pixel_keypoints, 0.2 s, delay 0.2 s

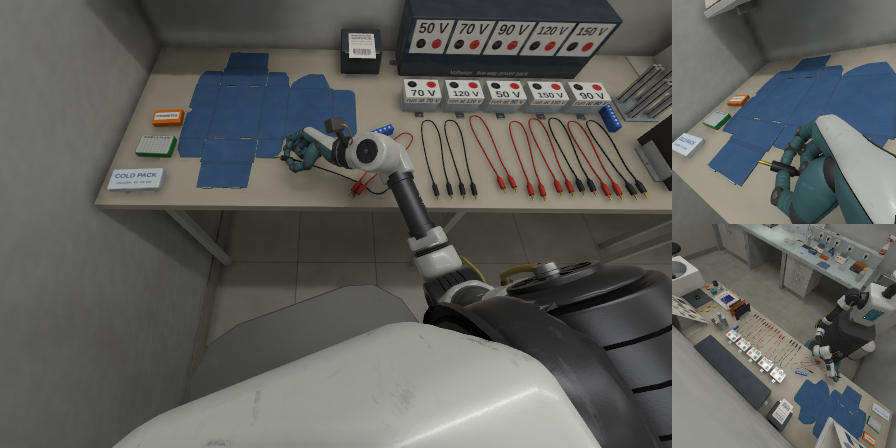R -116 -145 645, -82 43 38, -24 -86 45, 0, tips 17 35 106, 19 55 108, 6 45 62, -10 42 56, -22 41 51. Base. Head -20 60. Camera 582, 2 -44 -90

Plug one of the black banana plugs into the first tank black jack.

R463329414415380383413369384t501514492i502485490m500501501r500502500l500500500 B500500500
